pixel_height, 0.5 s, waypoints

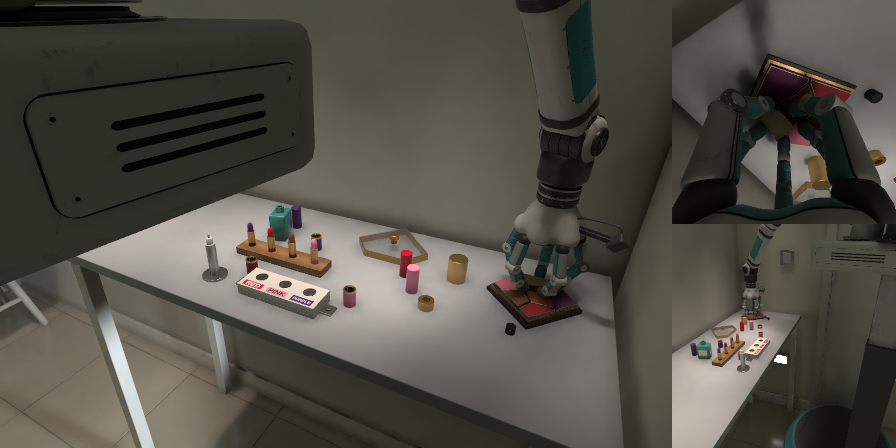R 338 421 597, 0 100 0, -96 0 28, 43, tips 0 -31 147, 23 -8 144, 16 21 145, -19 25 147, -28 -10 146. Base. Camera 454, -1 46 89, 100 1 0

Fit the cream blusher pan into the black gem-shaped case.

R535281033500501500502t500499500i501500500m500500500r500501500l499500500 B499500500
